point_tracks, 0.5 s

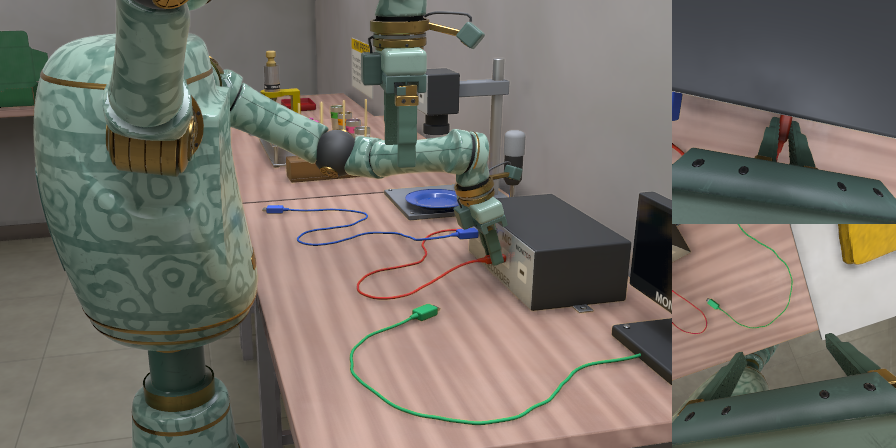R 78 -97 976, 2 95 32, 6 32 -95, 110. L 292 58 1458, 32 88 36, 20 31 -93, 14. Base. Camera 591, -2 -95 -32
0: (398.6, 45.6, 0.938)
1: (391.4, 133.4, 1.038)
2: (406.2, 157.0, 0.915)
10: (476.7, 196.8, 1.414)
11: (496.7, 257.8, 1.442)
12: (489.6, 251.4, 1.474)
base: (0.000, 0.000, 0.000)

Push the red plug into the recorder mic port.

0: (398.1, 45.5, 0.938)
1: (391.0, 133.4, 1.038)
2: (405.8, 156.8, 0.915)
10: (476.8, 196.2, 1.415)
11: (497.5, 258.4, 1.437)
12: (488.2, 250.2, 1.478)
base: (-0.001, 0.000, 0.000)
